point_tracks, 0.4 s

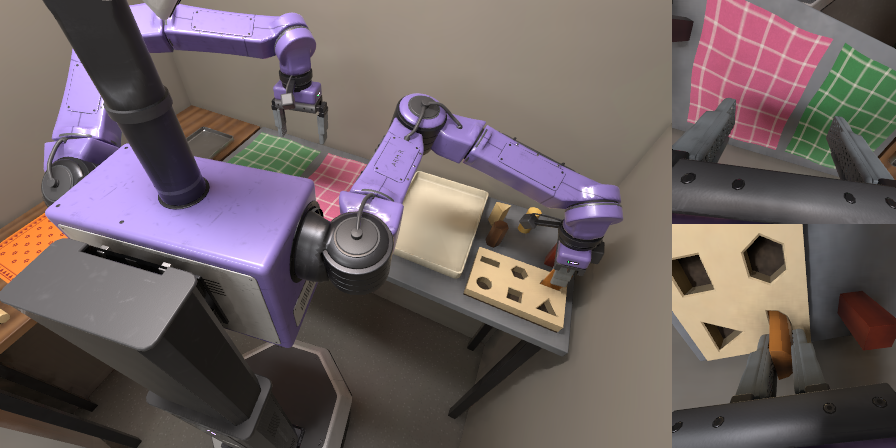R 489 112 720, 21 68 70, 46 -70 54, 20. L -81 -218 798, 2 65 76, -96 -21 21, 94. Base. Camera 693, -2 -65 -76
0: (575.6, 238.7, 0.636)
1: (558.3, 281.7, 0.709)
2: (560.0, 267.2, 0.731)
10: (296.2, 84.4, 0.707)
11: (279.9, 129.0, 0.810)
12: (324.0, 136.3, 0.787)
base: (0.000, 0.000, 0.000)

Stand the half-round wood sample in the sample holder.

0: (573.3, 241.4, 0.642)
1: (556.2, 285.9, 0.712)
2: (558.4, 267.2, 0.741)
10: (296.1, 84.4, 0.708)
11: (279.8, 129.0, 0.810)
12: (323.9, 136.2, 0.787)
